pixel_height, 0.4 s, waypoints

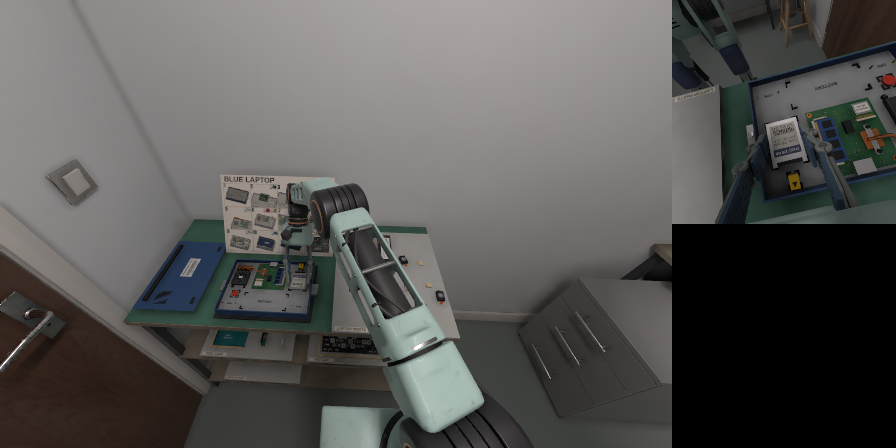R -128 704 493, -3 86 -50, -100 -1 5, 52. Base. Head 2 43. Camera 753, 0 68 73, 100 0 0

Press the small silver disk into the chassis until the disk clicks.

R297275049500500499515 B500500500 E501500
